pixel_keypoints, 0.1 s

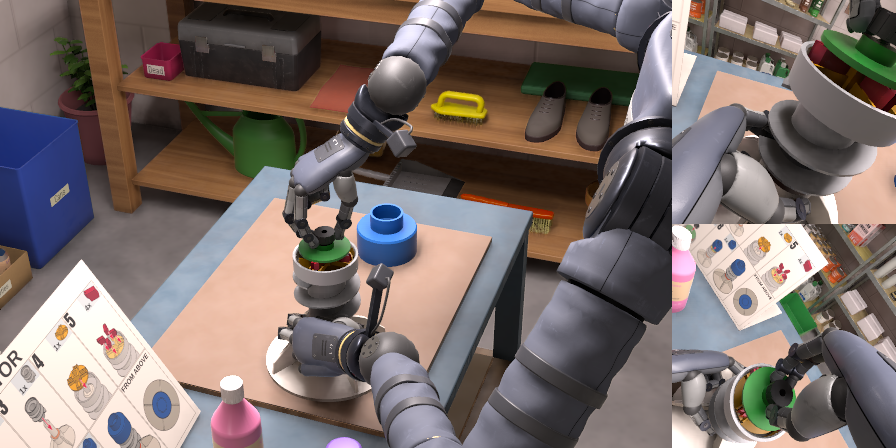R -15 12 1480, 4 84 55, -98 14 -14, 19, tips 14 29 125, 25 63 126, 6 63 125, -10 41 58, -21 40 52. L -10 143 1558, 14 -2 99, 99 5 -14, 59, tips 16 -11 124, 23 -85 125, 6 -85 125, -10 -43 56, -22 -42 51. Base. Camera 1040, -4 -84 -54

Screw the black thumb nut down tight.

R481392500495512496477509504t502517495i499493498m500493497r500501498l500500500 L478668500515654501469651500t502468493i498518498m499517496r500500500l500500500 B500500500
